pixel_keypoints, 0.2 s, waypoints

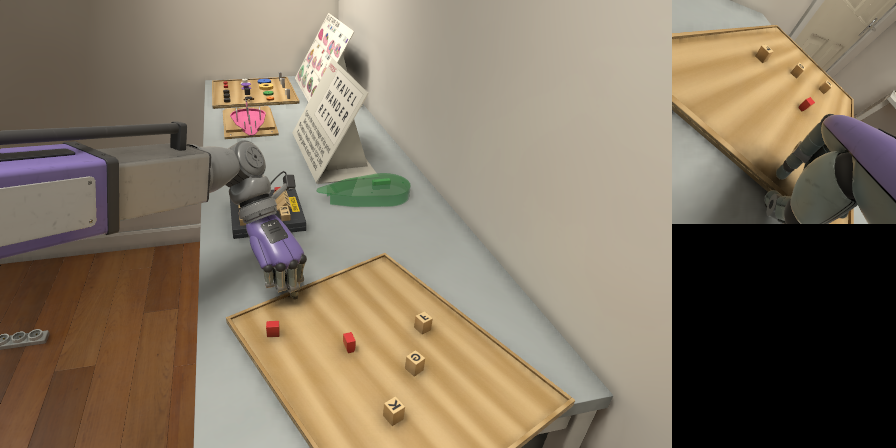R -83 112 837, -1 85 53, 61 42 -67, 1, tips 15 33 122, 16 63 122, 6 36 87, -8 31 78, -18 32 70. Base. Camera 1385, 1 -85 -53

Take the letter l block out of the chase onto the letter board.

R449510502450592500455599504t500504500i500498500m500500500r500500500l501500501
